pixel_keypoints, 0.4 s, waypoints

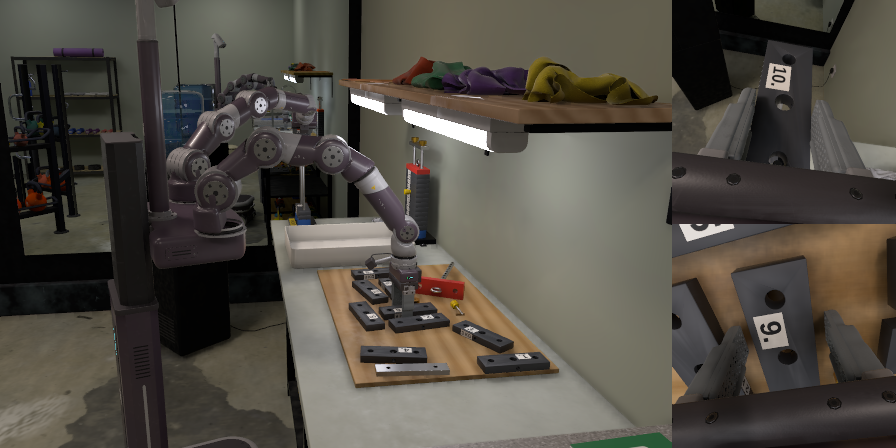R 177 229 1583, -1 96 26, -24 -26 94, 70. L -137 -372 2372, -14 28 95, 99 -2 15, 50. Base. Camera 662, 0 -97 -26

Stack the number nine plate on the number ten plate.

R566563499570635500559616500 L468345500473364500459364501 B500500500
